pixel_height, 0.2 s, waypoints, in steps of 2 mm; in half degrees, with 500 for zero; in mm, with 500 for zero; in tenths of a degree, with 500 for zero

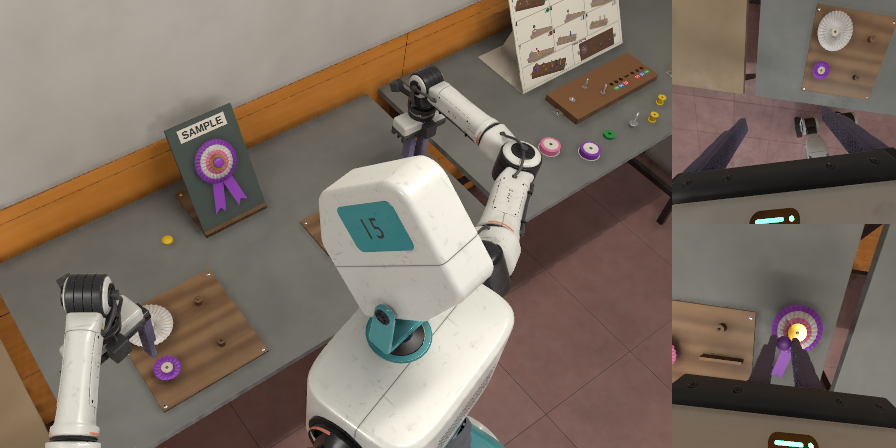R 252 1407 1310, 0 100 -1, 82 1 58, 25. L -316 1213 608, 0 100 0, 61 0 79, 128. Base. Camera 2251, 3 79 62, 100 -4 0

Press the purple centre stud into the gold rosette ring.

R415159416502500500493 L119376519
